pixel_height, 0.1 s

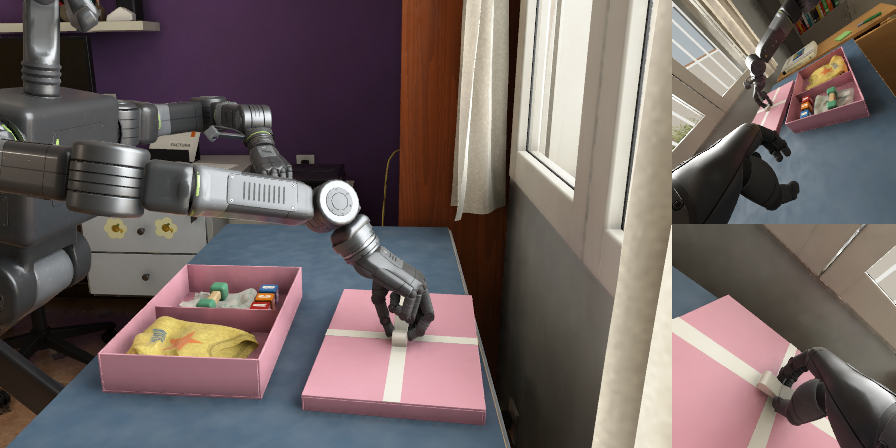R 92 417 864, 0 100 0, 99 0 -16, 16, tips 15 34 124, 24 65 125, 6 65 125, -10 43 56, -22 42 51. L -150 326 1262, 7 98 -16, -38 18 91, 36, tips 15 -21 124, 24 -72 125, 6 -73 125, -10 -40 66, -22 -39 59. Base. Camera 469, 0 28 96, 100 1 0

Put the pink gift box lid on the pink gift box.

R397322061500500500485t504530487i497485495m499485494r500500500l500500500 L267207144500500500499t500500500i500500500m500500500r500500500l500500500 B500500500
